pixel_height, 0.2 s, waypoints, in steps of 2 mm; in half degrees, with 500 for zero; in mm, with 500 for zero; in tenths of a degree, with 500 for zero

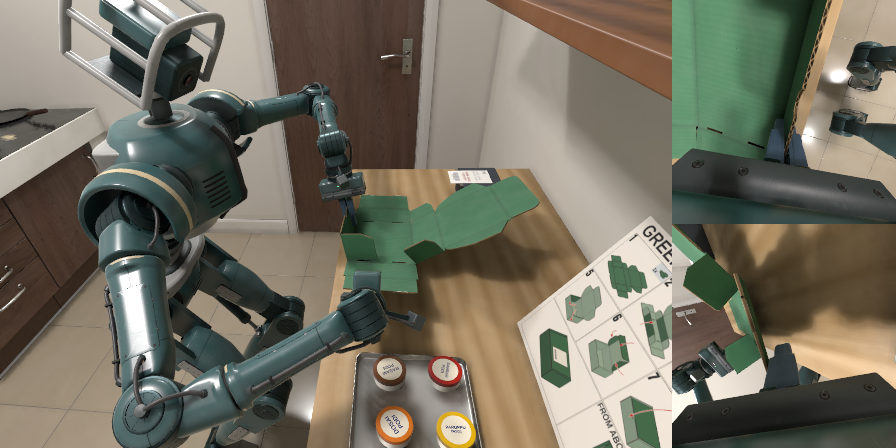R 32 566 557, 10 61 78, -8 79 -61, 0. L 4 585 852, 18 96 -21, -98 20 8, 3. Base. Camera 1417, -4 57 82, 100 6 0

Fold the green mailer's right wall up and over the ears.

R370264447500499499500 L350225410514500499497 B500500500
